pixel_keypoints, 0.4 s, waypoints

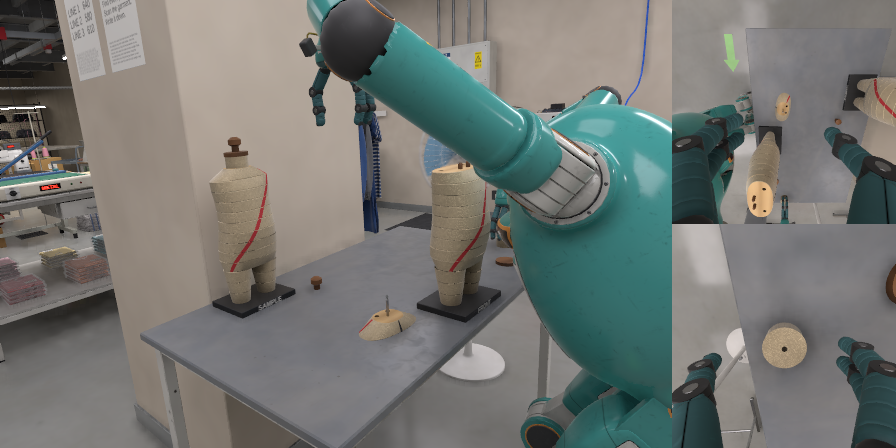R 562 21 1489, 7 97 25, -69 23 -69, 126, tips 0 -78 143, 12 67 147, -12 67 146. L 9 -195 818, 7 97 25, -71 -13 69, 89, tips 0 54 146, 12 -52 147, -12 -53 147. Base. Camera 1195, -7 -97 -24

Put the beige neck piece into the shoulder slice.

R668455500675502496658515504t500507502i500490501m500489501 L499235500482341502527337497t500501500i500500500m500500500 B500500500
